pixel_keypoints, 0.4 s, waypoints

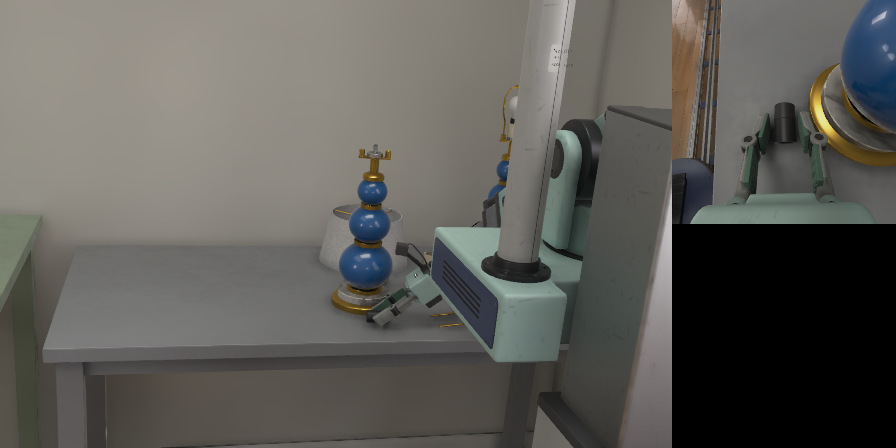R 95 191 1737, -81 58 13, -5 -29 96, 35. Base. Camera 1412, 7 -96 -29

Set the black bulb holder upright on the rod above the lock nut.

R589585500544635510543630491 B500500500
